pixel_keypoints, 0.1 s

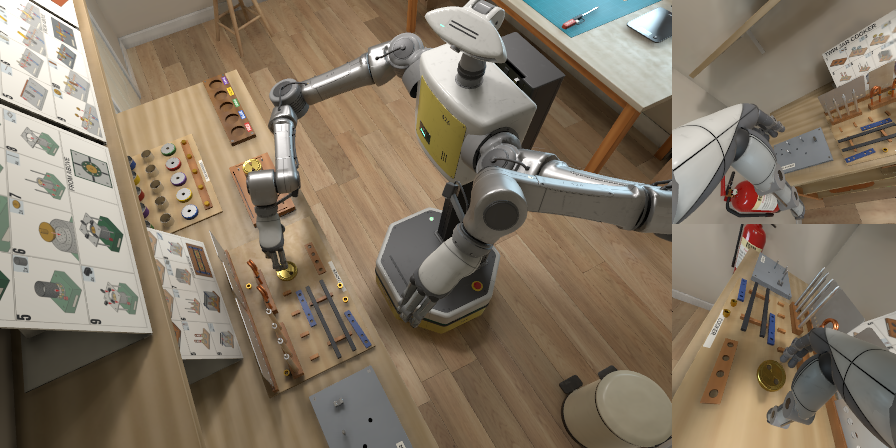R -162 85 1299, 10 50 86, 5 86 -51, 73, tips 11 7 134, 25 96 136, 7 96 135, -11 43 71. L 174 128 815, 8 51 86, 76 -59 27, 104, tips 9 10 133, 25 -112 135, 6 -113 135, -11 -113 131. Base. Camera 2061, -8 -51 -85

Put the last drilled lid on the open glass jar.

R439529497449538495445575498t500500500i500499500m501500500r500500500 L597558500t500499500i500500500m500500500r500500500 B500500500
